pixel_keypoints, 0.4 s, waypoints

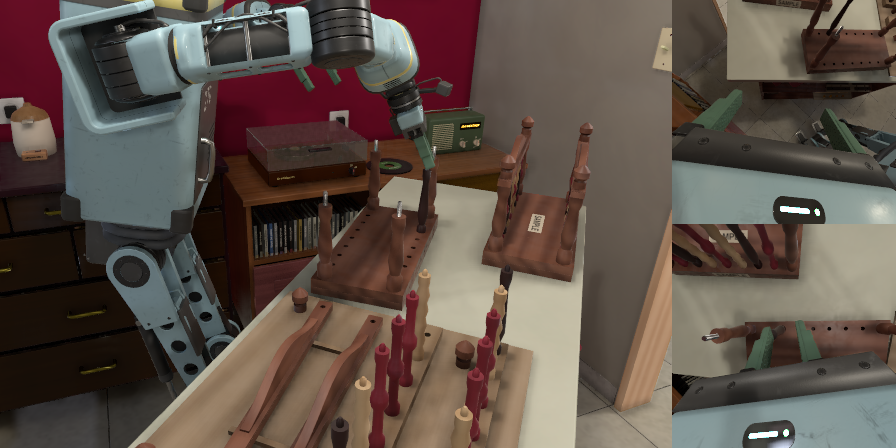R 196 -136 1186, 40 85 33, -13 41 -90, 32. L -35 -382 1510, 51 86 -2, -59 33 -74, 110. Base. Camera 585, 2 -91 -42

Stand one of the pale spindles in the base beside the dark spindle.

R569326369594409373592423368 L464232500471294500500283500 B500500500
